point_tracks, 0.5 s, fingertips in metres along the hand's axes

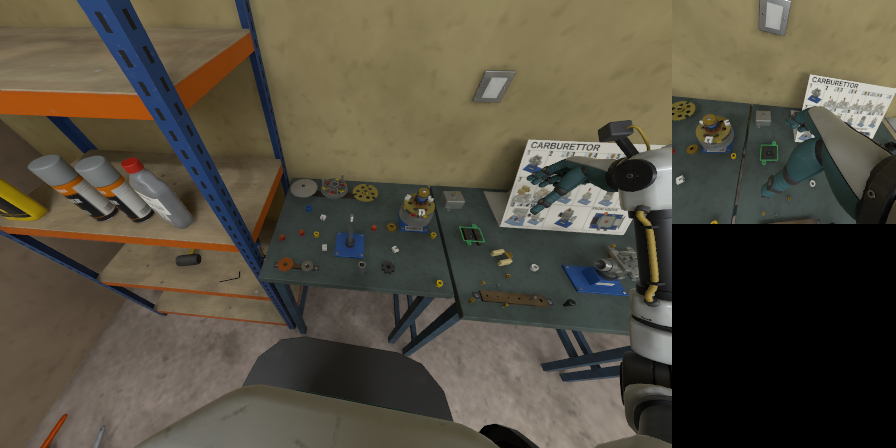R 464 -73 521, -34 45 83, 45 -69 56, 96, tips 15 -12 123, 21 106 124, 4 106 125, -13 107 122, -28 104 102. Base. Head 9 51. Camera 662, -1 -63 -78
0: (603.1, 155.8, 0.421)
1: (535.8, 208.1, 0.488)
2: (533.4, 177.3, 0.553)
3 thumb: (0.015, -0.012, 0.123)
4 index: (0.021, 0.106, 0.124)
5 middle: (0.004, 0.106, 0.125)
6 ring: (-0.013, 0.107, 0.122)
7 little: (-0.028, 0.104, 0.102)
base: (0.000, 0.000, 0.000)
head: (0.154, 0.885)

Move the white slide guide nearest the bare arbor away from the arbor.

0: (599.1, 153.7, 0.421)
1: (532.4, 206.5, 0.488)
2: (530.5, 175.7, 0.553)
base: (0.008, 0.102, 0.044)
